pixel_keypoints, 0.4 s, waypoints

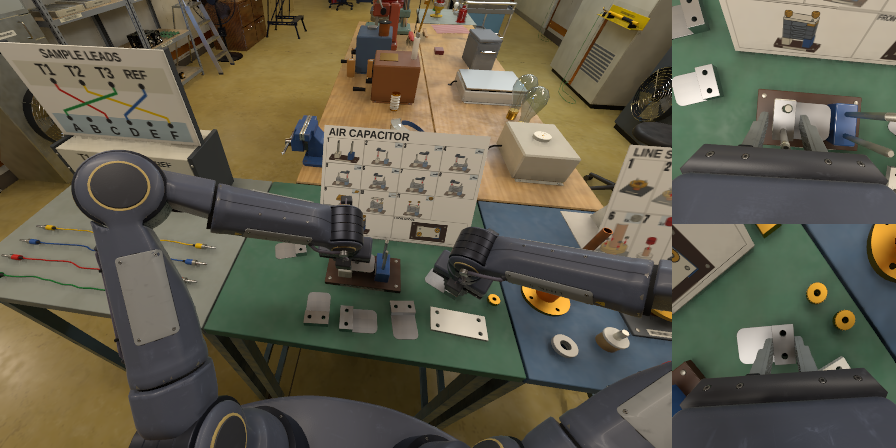R 294 152 693, 22 46 86, 76 47 -45, 29. L 26 83 702, 6 33 94, 99 11 -10, 44. Base. Camera 630, 0 -68 -73

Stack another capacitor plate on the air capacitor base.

R623530413604555425620565435 L498547413514570426487566424
